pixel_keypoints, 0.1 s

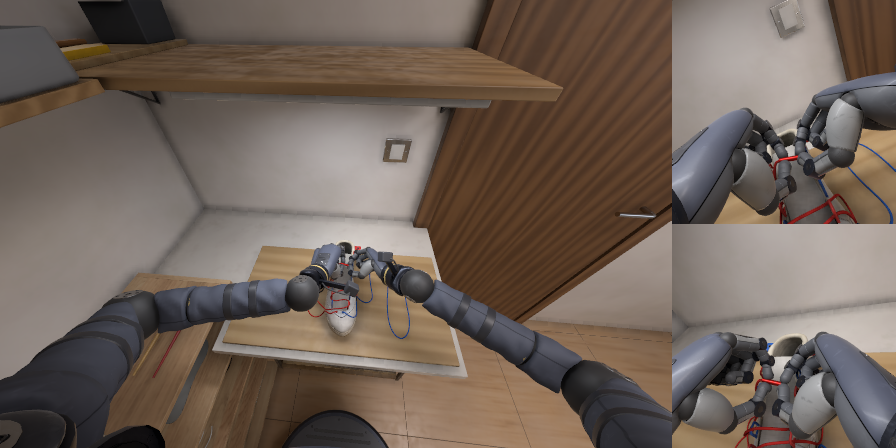R 35 127 671, -80 34 50, 16 -68 72, 0, tips 17 37 106, 19 52 108, 6 44 66, -10 41 59, -22 40 54. L 21 119 671, 35 37 86, -11 93 -35, 0, tips 17 -36 106, 19 -53 108, 6 -44 67, -10 -41 59, -21 -40 54. Base. Camera 1560, 0 -71 -70

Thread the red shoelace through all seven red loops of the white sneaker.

R547545500510567495511555505t500496501i500504500m500500500r500500500l500500500 Lt500497499i501503499m500500500r500500500l500501501 B500500500
